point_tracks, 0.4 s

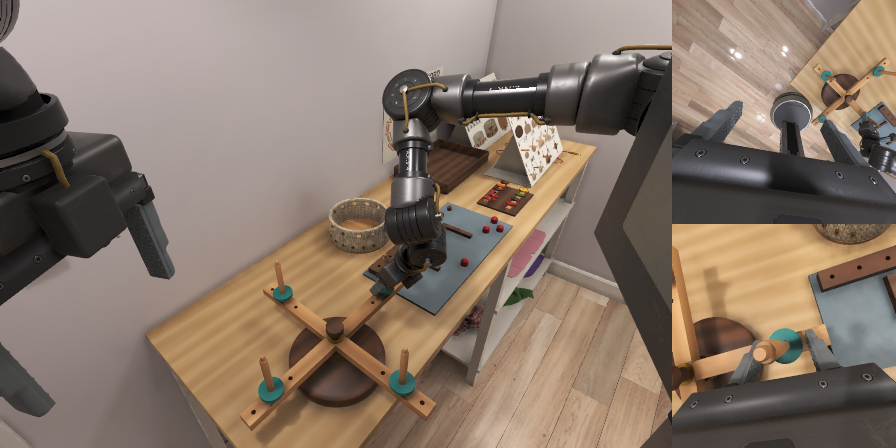R 117 143 884, -30 50 81, 73 -42 53, 58. L -168 69 266, 5 81 58, 28 -57 78, 110. Camera 1552, -5 -81 -58
0: (406.0, 261.3, 0.787)
1: (372.5, 290.6, 0.863)
2: (393.9, 274.2, 0.905)
10: (10.2, 168.7, 0.197)
11: (161.3, 259.7, 0.316)
12: (19.2, 402.6, 0.215)

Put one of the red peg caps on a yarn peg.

0: (406.5, 254.8, 0.776)
1: (372.5, 285.0, 0.853)
2: (394.2, 268.6, 0.894)
